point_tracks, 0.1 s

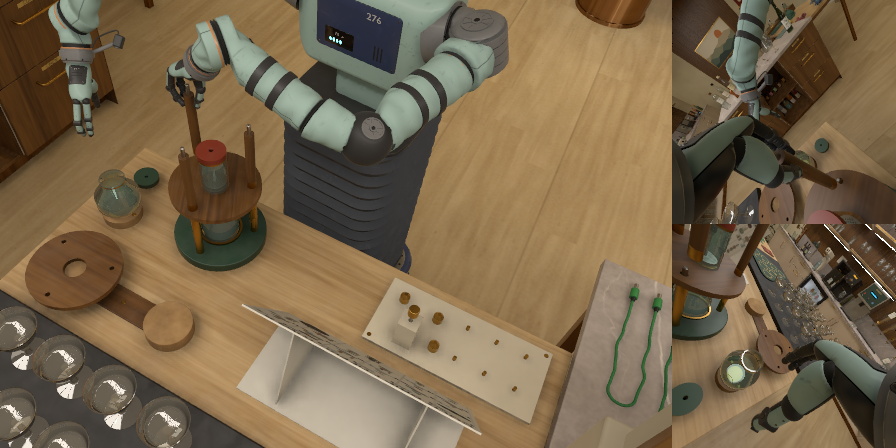R -517 -226 1241, -8 61 79, 3 79 -61, 75, tips 13 -4 104, 18 83 106, 3 83 105. L -283 -239 1132, -7 61 79, 88 41 -24, 13, tips 13 -24 105, 17 -50 106, 3 -50 105. Base. Camera 1115, 8 -61 -79
0: (76.0, 70.1, 1.146)
1: (96.1, 101.4, 1.270)
2: (86.2, 131.9, 1.212)
3: (0.013, -0.004, 0.104)
4: (0.018, 0.083, 0.106)
5: (0.003, 0.083, 0.105)
10: (180.5, 46.7, 1.038)
11: (196.0, 102.5, 1.128)
12: (181.9, 96.3, 1.136)
13: (0.013, -0.024, 0.105)
14: (0.017, -0.050, 0.106)
15: (0.003, -0.050, 0.105)
base: (0.000, 0.000, 0.000)

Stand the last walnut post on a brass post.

0: (75.9, 69.8, 1.147)
1: (96.0, 101.2, 1.270)
2: (86.1, 131.7, 1.212)
10: (181.2, 51.1, 1.047)
11: (193.6, 105.0, 1.139)
12: (185.1, 101.2, 1.144)
13: (0.013, -0.035, 0.102)
14: (0.017, -0.045, 0.105)
15: (0.004, -0.046, 0.104)
